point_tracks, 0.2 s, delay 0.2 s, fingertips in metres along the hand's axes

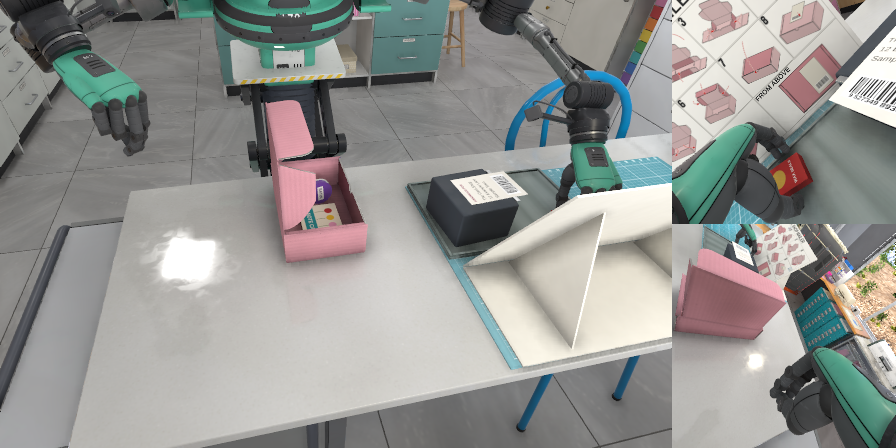R -303 -118 638, -3 80 60, 89 29 -35, 0, tips 15 44 118, 25 47 124, 4 47 123, -10 43 55, -22 42 50. L 440 -13 805, -2 80 60, -3 -60 80, 56, tips 15 -11 124, 24 -82 126, 6 -82 125, -9 -40 66, -21 -39 59. Base. Camera 1284, 2 -76 -65
0: (109.3, 61.8, 0.567)
1: (127.5, 142.8, 0.642)
2: (137.2, 145.8, 0.635)
3 thumb: (0.015, 0.044, 0.118)
4 index: (0.025, 0.047, 0.124)
5 middle: (0.004, 0.047, 0.123)
6 ring: (-0.010, 0.043, 0.055)
7 little: (-0.022, 0.042, 0.050)
10: (592.7, 159.2, 0.733)
11: (559.3, 204.4, 0.835)
12: (578.3, 228.2, 0.774)
13 thumb: (0.015, -0.011, 0.124)
14 index: (0.024, -0.082, 0.126)
15 middle: (0.006, -0.082, 0.125)
16 ring: (-0.009, -0.040, 0.066)
17 little: (-0.021, -0.039, 0.059)
base: (0.000, 0.000, 0.000)

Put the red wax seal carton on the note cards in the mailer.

0: (109.5, 62.0, 0.567)
1: (127.7, 143.0, 0.642)
2: (137.4, 146.0, 0.635)
3 thumb: (0.016, 0.051, 0.115)
4 index: (0.023, 0.043, 0.122)
5 middle: (0.004, 0.043, 0.121)
6 ring: (-0.010, 0.042, 0.058)
7 little: (-0.021, 0.041, 0.053)
10: (592.5, 160.3, 0.734)
11: (563.0, 210.1, 0.823)
12: (573.3, 223.2, 0.790)
13 thumb: (0.015, -0.027, 0.124)
14 index: (0.024, -0.064, 0.126)
15 middle: (0.006, -0.067, 0.125)
16 ring: (-0.010, -0.040, 0.066)
